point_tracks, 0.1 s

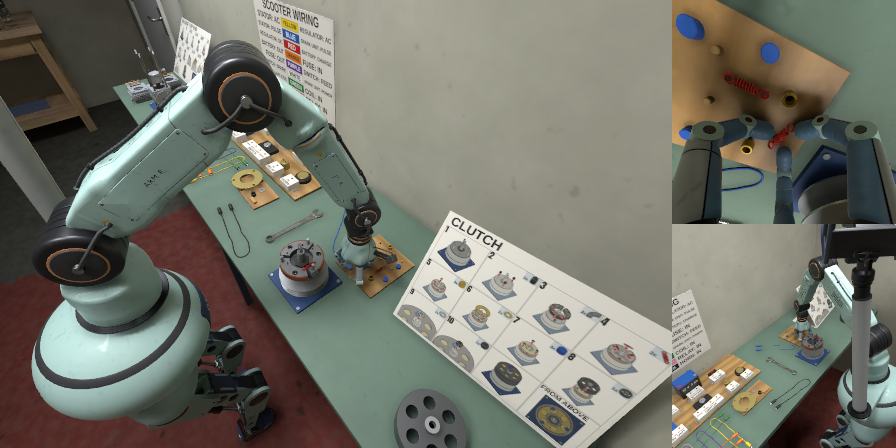R 59 134 873, 1 68 73, -85 39 -35, 26, tips 0 -20 132, 18 11 132, -18 11 132. Base. Camera 736, -2 -68 -73
0: (357.8, 243.7, 0.785)
1: (362.7, 267.0, 0.880)
2: (349.3, 274.3, 0.865)
3: (0.000, -0.020, 0.132)
4: (0.018, 0.011, 0.132)
5: (-0.018, 0.011, 0.132)
base: (0.000, 0.000, 0.000)

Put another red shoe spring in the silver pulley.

0: (357.8, 243.6, 0.784)
1: (361.4, 267.7, 0.879)
2: (350.6, 273.5, 0.866)
3: (0.000, -0.015, 0.132)
4: (0.014, 0.009, 0.132)
5: (-0.014, 0.009, 0.132)
